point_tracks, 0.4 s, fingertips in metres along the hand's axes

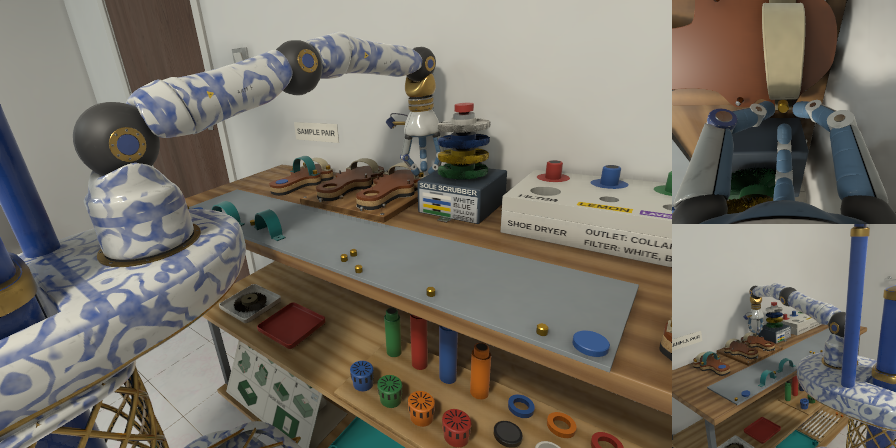R 226 -143 1020, 13 90 42, 93 -26 25, 25, tips 0 -21 146, 17 11 147, -17 11 147. Base. Camera 370, -10 -91 -40
0: (420.7, 120.4, 0.970)
1: (415.0, 169.3, 1.015)
2: (430.3, 165.4, 1.026)
3 thumb: (0.000, -0.021, 0.146)
4 index: (0.017, 0.011, 0.147)
5 middle: (-0.017, 0.011, 0.147)
base: (0.000, 0.000, 0.000)

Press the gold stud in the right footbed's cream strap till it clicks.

0: (420.5, 123.7, 0.973)
1: (415.0, 172.2, 1.018)
2: (429.9, 168.4, 1.029)
3 thumb: (0.000, -0.020, 0.146)
4 index: (0.017, 0.010, 0.146)
5 middle: (-0.017, 0.010, 0.146)
